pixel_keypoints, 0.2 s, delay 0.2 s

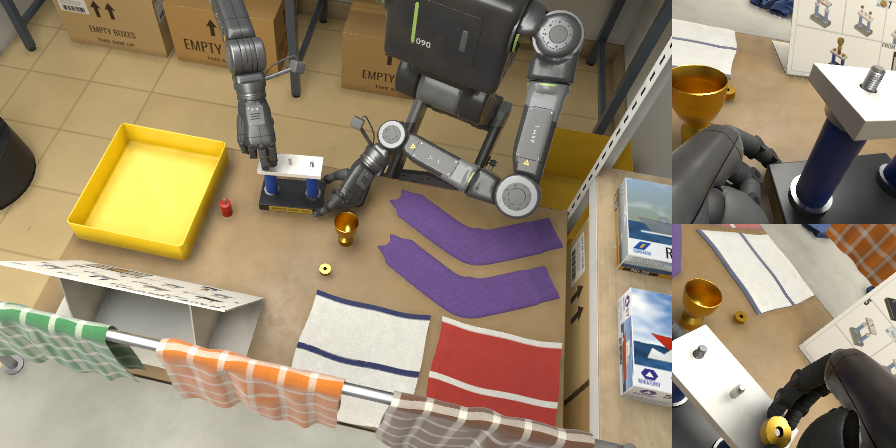R -149 -146 1302, -1 54 84, 18 83 -53, 17, tips 15 30 124, 23 62 126, 6 61 125, -10 43 56, -22 42 51. L -36 -63 1412, -77 28 58, 10 -84 54, 50, tips 15 -3 125, 16 -91 125, 6 -45 62, -10 -43 56, -22 -42 51. Base. Camera 1173, 1 -54 -84

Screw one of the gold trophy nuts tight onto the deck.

R426343500432393497430405503t504521493i498487496m500492497r500500500l500500500 L524435500485444497482473503t502466496i502536496m500500500r499500500l501501501 B500500500
